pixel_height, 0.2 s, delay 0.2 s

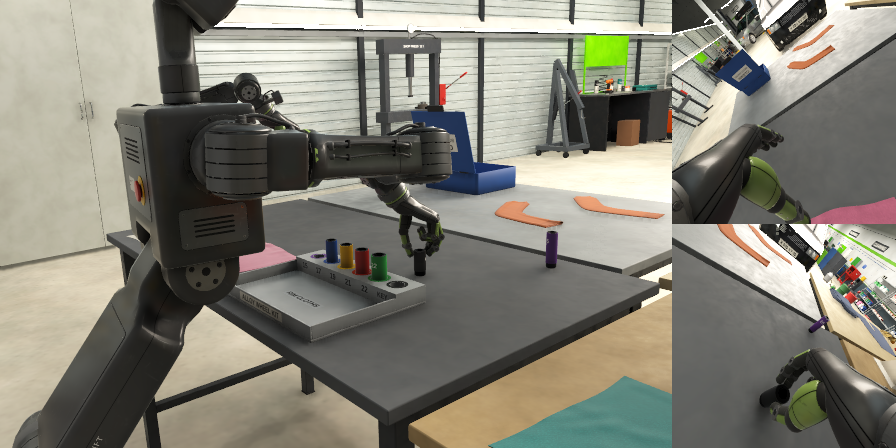R 174 379 1288, -1 100 -1, 97 1 24, 27, tips 15 26 124, 24 68 125, 7 68 125, -10 40 66, -22 39 59. L -139 193 1594, 1 100 1, -74 1 -67, 96, tips 15 12 123, 21 -106 124, 4 -106 125, -13 -107 122, -28 -104 102. Base. Camera 439, -1 23 97, 100 5 0

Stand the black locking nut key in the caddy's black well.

R418253051500500500479t501511498i500494499m500493498r500500496l501501496 L288158246
